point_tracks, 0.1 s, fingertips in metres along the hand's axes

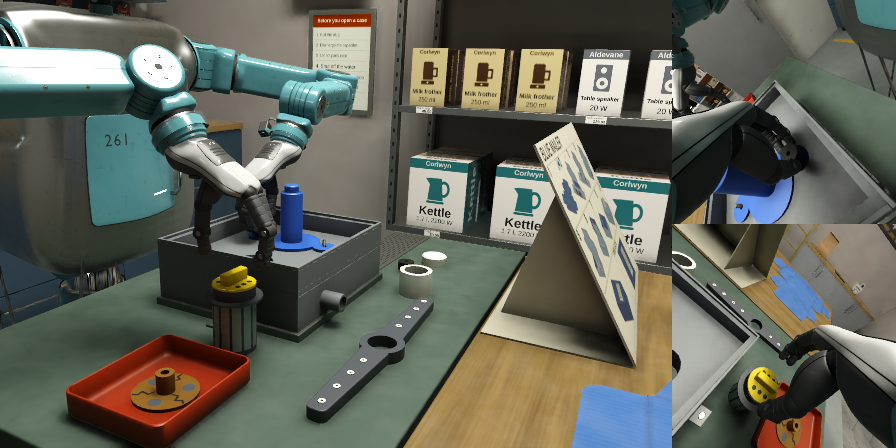R -127 32 692, -3 96 27, 89 15 -44, 68, tips 15 5 124, 23 88 126, 6 88 125. L -128 -2 954, -3 96 26, 50 -21 84, 19, tips 15 -30 124, 25 -63 125, 5 -63 125. Base. Camera 348, 3 -96 -26
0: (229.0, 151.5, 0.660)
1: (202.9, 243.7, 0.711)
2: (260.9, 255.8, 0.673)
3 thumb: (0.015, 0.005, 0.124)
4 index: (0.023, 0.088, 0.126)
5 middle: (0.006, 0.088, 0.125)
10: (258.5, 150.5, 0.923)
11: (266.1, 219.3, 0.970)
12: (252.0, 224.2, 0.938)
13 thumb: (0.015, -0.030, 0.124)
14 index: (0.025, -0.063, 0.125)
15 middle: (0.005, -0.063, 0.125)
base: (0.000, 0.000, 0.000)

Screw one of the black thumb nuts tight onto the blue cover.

0: (228.9, 151.7, 0.660)
1: (202.8, 243.9, 0.711)
2: (260.9, 256.0, 0.672)
10: (257.9, 150.5, 0.922)
11: (264.2, 220.7, 0.961)
12: (252.7, 222.8, 0.946)
13 thumb: (0.018, -0.057, 0.113)
14 index: (0.022, -0.051, 0.121)
15 middle: (0.005, -0.050, 0.119)
